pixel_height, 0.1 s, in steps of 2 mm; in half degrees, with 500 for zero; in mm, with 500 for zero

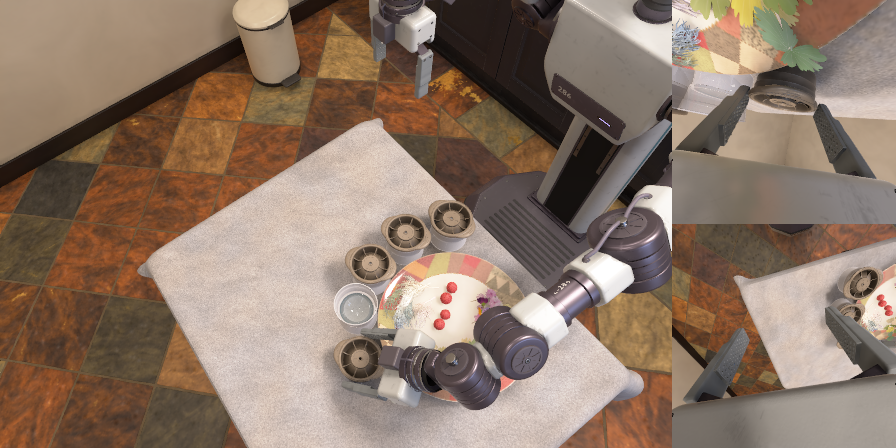R 52 637 646, 0 100 0, 58 0 -82, 104. L -42 873 204, -70 66 27, -36 0 -93, 86. Camera 1771, -8 87 48, 100 9 0

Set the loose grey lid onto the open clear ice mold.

R399070567500500500500 L358358449500500500500
